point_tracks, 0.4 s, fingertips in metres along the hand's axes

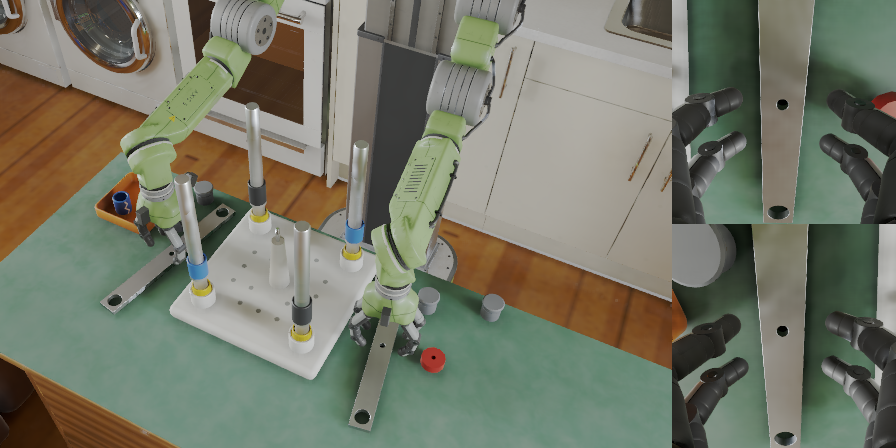R -333 40 1359, -4 67 74, 80 46 -38, 59, tips 18 -37 146, 18 37 147, -18 37 146, -18 -36 147. L 88 204 1229, -4 68 74, 96 22 -15, 58, tips 19 37 147, 18 -37 147, -18 -37 147, -18 36 147. Base. Camera 1081, 4 -68 -74
0: (159.5, 201.4, 1.270)
1: (155.0, 234.1, 1.374)
2: (182.9, 252.5, 1.344)
3 thumb: (0.018, -0.037, 0.146)
4 index: (0.018, 0.037, 0.147)
5 middle: (-0.018, 0.037, 0.146)
6 ring: (-0.018, -0.036, 0.147)
10: (389.9, 296.4, 1.140)
11: (404.8, 341.2, 1.223)
12: (362.5, 330.6, 1.235)
13 thumb: (0.019, 0.037, 0.147)
14 index: (0.018, -0.037, 0.147)
15 middle: (-0.018, -0.037, 0.147)
16 ring: (-0.018, 0.036, 0.147)
base: (0.000, 0.000, 0.000)

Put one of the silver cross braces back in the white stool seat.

0: (162.3, 209.2, 1.290)
1: (159.7, 242.5, 1.391)
2: (182.5, 258.0, 1.365)
3 thumb: (0.018, -0.030, 0.146)
4 index: (0.018, 0.030, 0.147)
5 middle: (-0.018, 0.030, 0.146)
6 ring: (-0.018, -0.029, 0.147)
10: (388.0, 303.7, 1.160)
11: (399.1, 346.4, 1.243)
12: (364.8, 337.7, 1.253)
13 thumb: (0.019, 0.029, 0.147)
14 index: (0.018, -0.030, 0.147)
15 middle: (-0.018, -0.029, 0.147)
16 ring: (-0.018, 0.029, 0.147)
